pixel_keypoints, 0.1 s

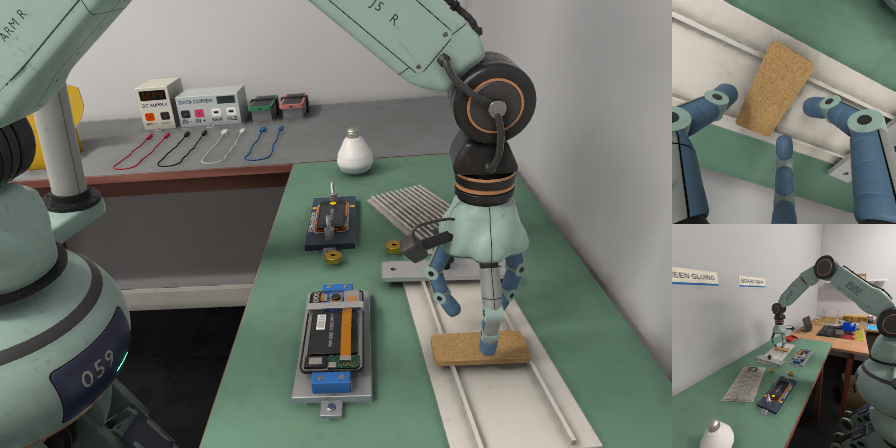R 166 102 599, 8 89 45, 5 -46 89, 59, tips 0 -55 147, 25 14 147, -24 15 147. Base. Camera 430, -8 -89 -45

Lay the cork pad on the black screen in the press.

R642513519645676522632618513t500500500i500500500m500500500 B500500500
